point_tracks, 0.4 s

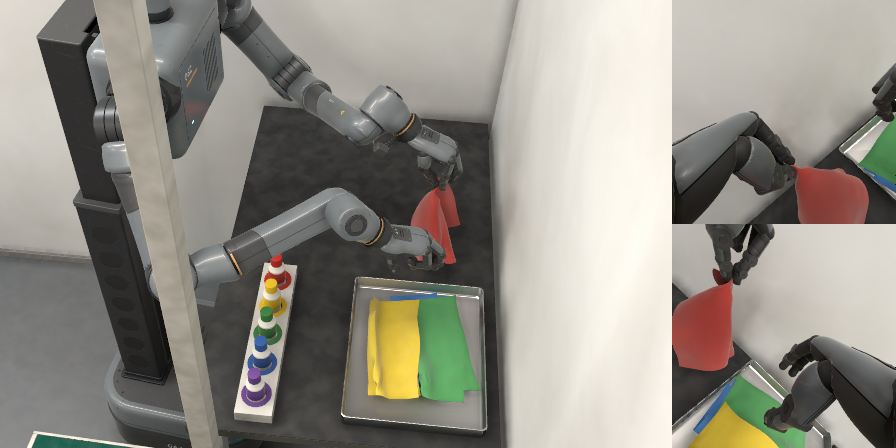R 161 82 1691, 18 65 74, 98 -19 -8, 60, tips 17 8 124, 27 85 125, 6 85 125, -13 40 67. L 227 -89 1769, 18 70 69, -96 -3 28, 0, tips 16 -35 122, 24 -49 124, 6 -51 121, -14 -43 56. Base. Camera 1492, 2 -68 -74
0: (406.7, 225.0, 1.603)
1: (394.4, 266.7, 1.695)
2: (433.0, 259.5, 1.688)
3: (0.017, 0.008, 0.124)
4: (0.027, 0.085, 0.125)
5: (0.006, 0.085, 0.125)
6: (-0.013, 0.040, 0.067)
10: (435.5, 138.4, 1.687)
11: (436.0, 181.7, 1.772)
12: (445.2, 181.8, 1.766)
13: (0.016, -0.035, 0.122)
14: (0.024, -0.049, 0.124)
15: (0.006, -0.051, 0.121)
16: (-0.014, -0.043, 0.056)
base: (0.000, 0.000, 0.000)

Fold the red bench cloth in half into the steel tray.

0: (406.3, 224.9, 1.603)
1: (394.1, 266.5, 1.695)
2: (432.7, 259.3, 1.689)
3: (0.017, 0.008, 0.123)
5: (0.006, 0.086, 0.124)
10: (418.4, 141.8, 1.705)
11: (419.1, 184.5, 1.790)
12: (428.3, 184.7, 1.785)
13: (0.020, -0.060, 0.112)
14: (0.023, -0.034, 0.118)
15: (0.006, -0.047, 0.119)
16: (-0.013, -0.042, 0.056)
